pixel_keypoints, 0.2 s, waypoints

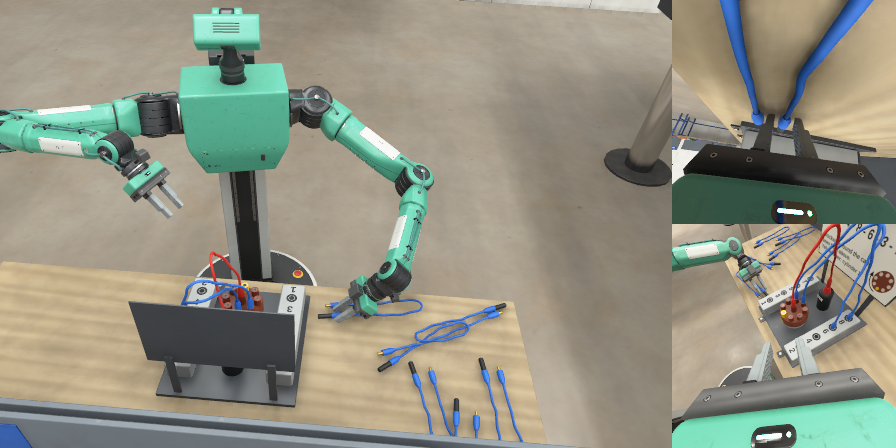R -426 -41 1390, 64 74 23, -43 59 -69, 34. L 8 258 1528, -73 55 39, 11 67 -74, 27. Base. Camera 1219, 4 -75 -66

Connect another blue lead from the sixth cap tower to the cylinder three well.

R305424500 L533602500502636507502628494 B500500500
